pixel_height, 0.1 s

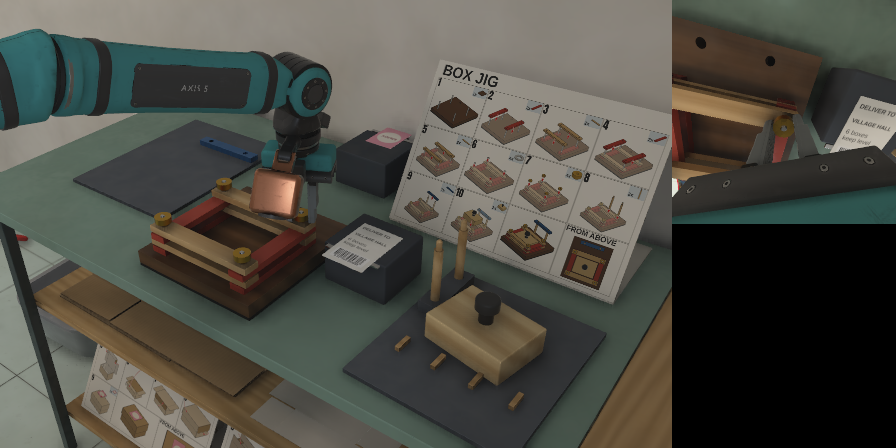R -62 637 1026, 0 100 0, 98 0 -17, 26. Base. Camera 730, 0 54 84, 100 1 0

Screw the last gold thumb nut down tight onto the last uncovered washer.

R300212093500513500474 B500500500
